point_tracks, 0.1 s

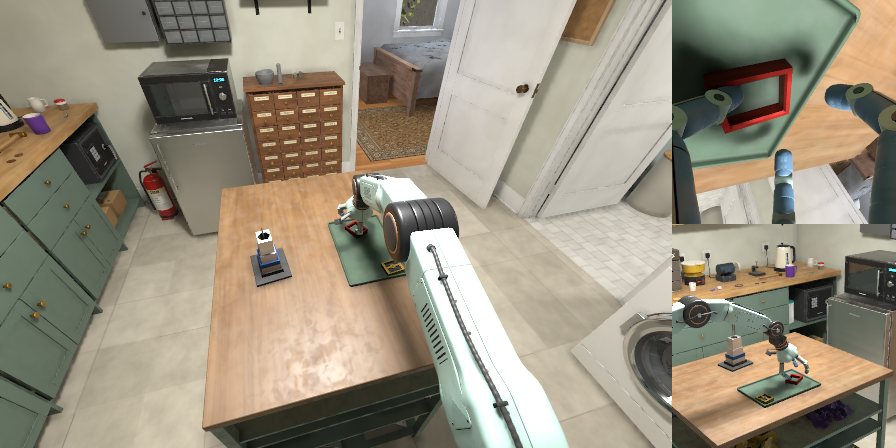R 70 -16 1037, -7 36 93, -13 -93 35, 74, tips 0 -45 147, 39 23 146, -39 22 146. Base. Head -15 41. Camera 718, 0 -75 -66
0: (359.2, 205.0, 0.926)
1: (356.3, 230.8, 1.021)
2: (352.4, 207.0, 1.054)
3: (0.000, -0.045, 0.147)
4: (0.039, 0.023, 0.146)
5: (-0.039, 0.022, 0.146)
base: (0.000, 0.000, 0.000)
head: (-0.264, 0.719)

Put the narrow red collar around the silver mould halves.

0: (360.3, 208.0, 0.914)
1: (357.3, 233.9, 1.009)
2: (353.3, 209.8, 1.042)
3: (0.000, -0.045, 0.146)
4: (0.039, 0.022, 0.146)
